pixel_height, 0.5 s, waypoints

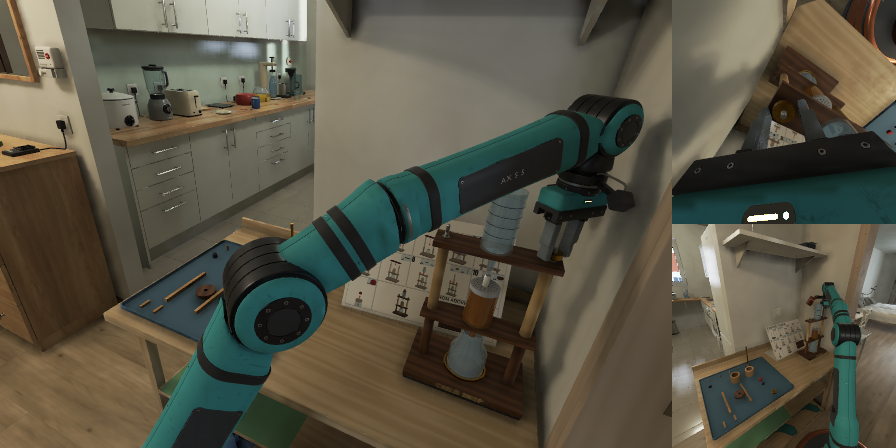R 409 315 561, 0 100 0, -94 0 -33, 38. Base. Camera 676, 2 44 90, 100 -4 0

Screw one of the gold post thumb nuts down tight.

R554250361500501500481 B500500500
